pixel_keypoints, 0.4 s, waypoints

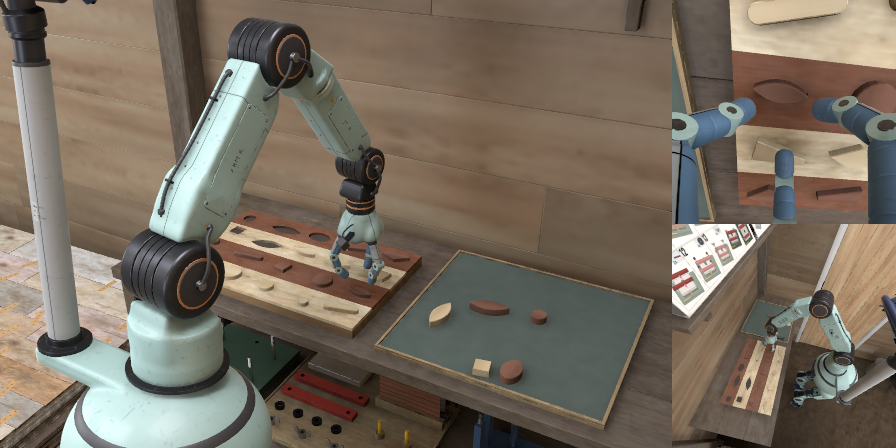R 54 100 1553, 3 88 48, -57 -38 73, 52, tips 0 -34 147, 29 17 146, -29 17 147. Base. Camera 904, -3 -88 -48

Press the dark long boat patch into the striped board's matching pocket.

R596505476607593476581569478t500501500i500500500m500499500
